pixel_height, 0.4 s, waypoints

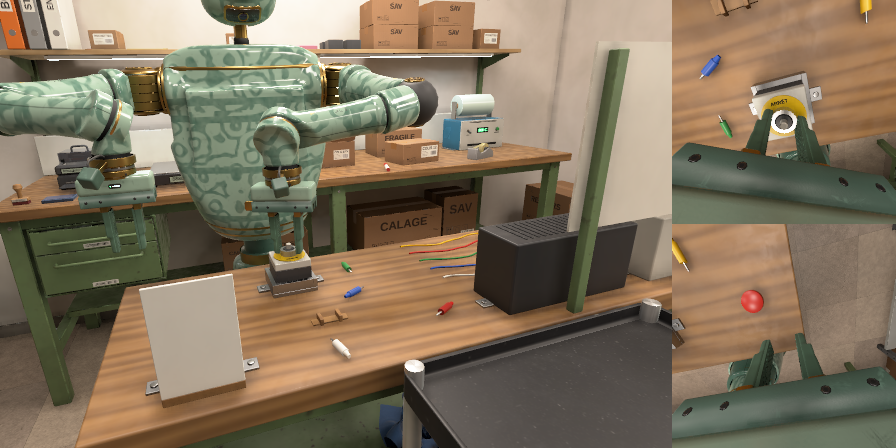R -369 243 662, -1 100 0, -94 -1 -33, 30. L -99 280 717, 1 100 -1, -99 1 15, 30. Camera 361, -1 32 95, 100 3 0

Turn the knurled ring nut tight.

R128242117 L288245080502608499470
